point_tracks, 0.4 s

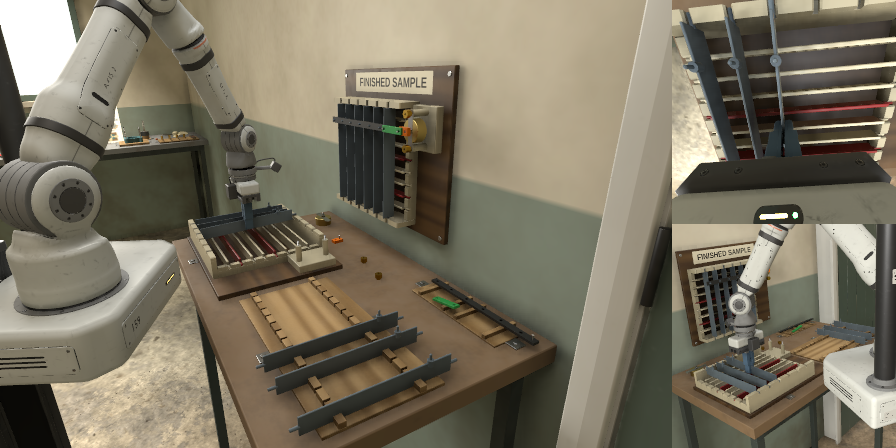R -231 -1 1097, 3 94 35, 47 30 -83, 2. Base. Camera 423, -3 -94 -34
0: (242.7, 178.6, 1.055)
1: (246.4, 221.5, 1.106)
2: (248.8, 223.9, 1.088)
base: (0.000, 0.000, 0.000)

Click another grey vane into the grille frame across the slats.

0: (243.4, 180.9, 1.057)
1: (247.3, 223.7, 1.108)
2: (249.5, 226.0, 1.091)
